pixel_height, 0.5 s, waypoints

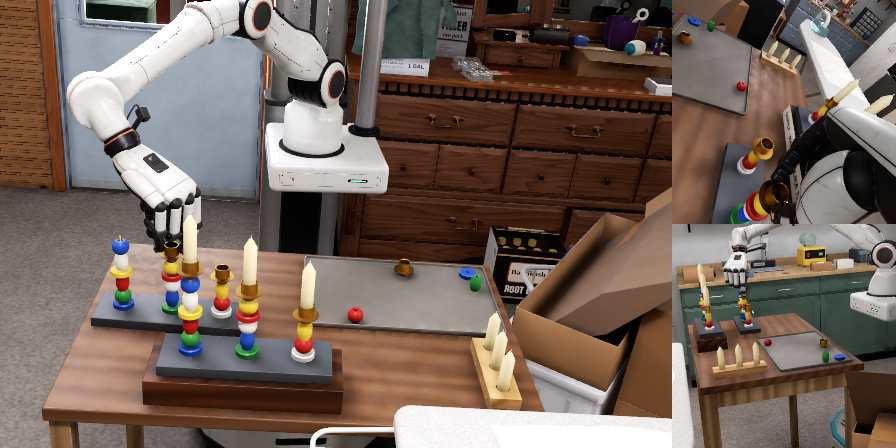R -247 706 1273, 2 100 0, 92 -2 -40, 7, tips 13 46 176, 29 85 178, 10 63 99, -14 59 88, -31 58 79. Camera 874, 4 45 89, 100 -8 0

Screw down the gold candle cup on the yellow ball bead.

R171243168500500500507t509495499i493506499m500500500r500500500l501500500
